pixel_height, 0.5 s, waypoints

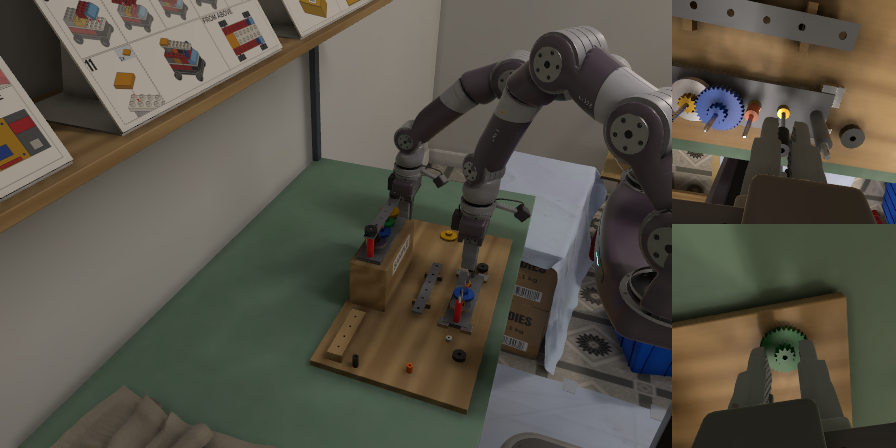R 170 740 1182, 0 100 0, 39 0 92, 24. L 280 699 940, 0 100 -1, 39 1 92, 11. Base. Camera 789, 0 54 84, 100 1 0

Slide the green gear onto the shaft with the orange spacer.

R404221037500500500500 L466272057500500500490
